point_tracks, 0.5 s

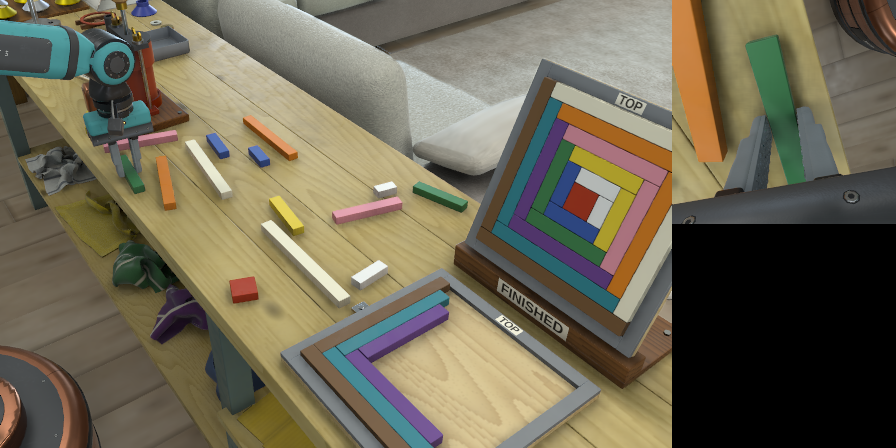R -398 -109 1318, 1 80 60, -87 30 -38, 23. Base. Camera 719, -1 -80 -60
0: (114.9, 110.3, 1.246)
1: (138.6, 163.5, 1.326)
2: (116.6, 169.4, 1.310)
base: (0.000, 0.000, 0.000)

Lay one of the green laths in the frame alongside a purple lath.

0: (113.2, 100.4, 1.233)
1: (131.4, 156.2, 1.309)
2: (121.0, 158.9, 1.302)
